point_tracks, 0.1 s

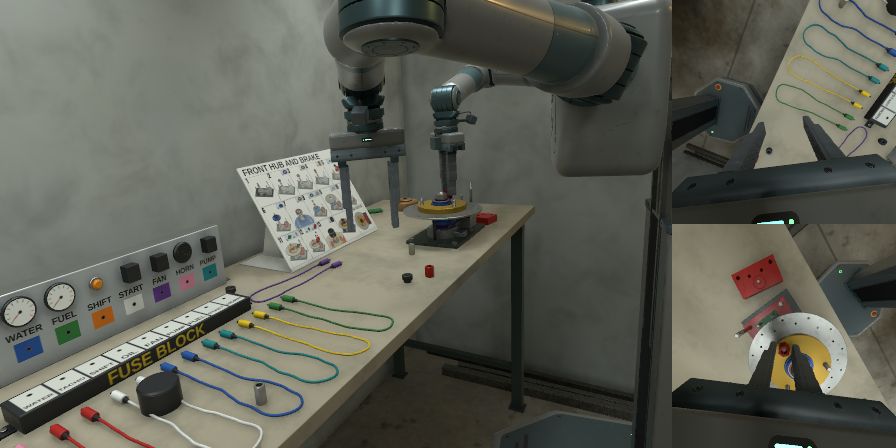R 328 -98 1371, 9 97 24, 21 21 -95, 28. L 67 -3 861, 10 97 24, -100 9 2, 70. Base. Camera 394, -9 -97 -24
0: (446.2, 147.8, 1.343)
1: (444.2, 188.0, 1.394)
2: (451.4, 190.4, 1.348)
10: (366.6, 155.7, 0.832)
11: (347.3, 223.6, 0.862)
12: (396.2, 219.0, 0.861)
base: (0.000, 0.000, 0.000)

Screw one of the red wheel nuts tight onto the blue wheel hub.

0: (446.4, 148.1, 1.341)
1: (446.4, 189.0, 1.380)
2: (449.4, 190.0, 1.361)
10: (366.5, 155.7, 0.832)
11: (347.2, 223.6, 0.862)
12: (396.2, 219.0, 0.861)
